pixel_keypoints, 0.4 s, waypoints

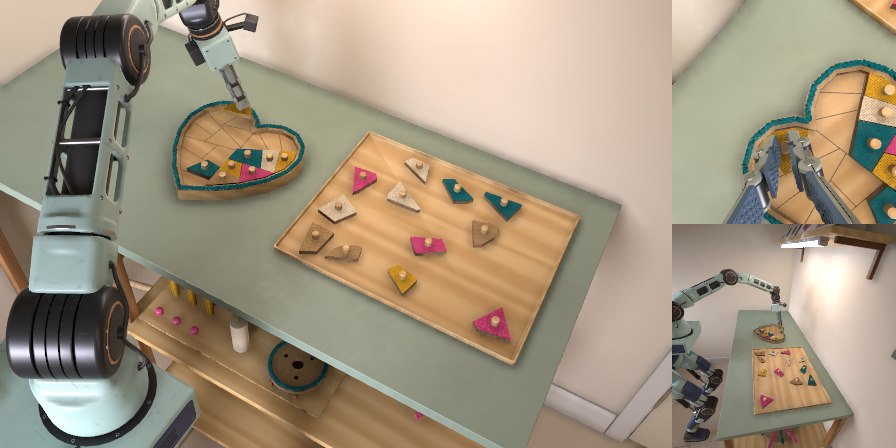R -200 -263 1393, 21 54 81, 44 69 -57, 13. Base. Camera 974, 4 -66 -75

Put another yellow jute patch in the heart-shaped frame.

R384254510402314506406322511 B500500500
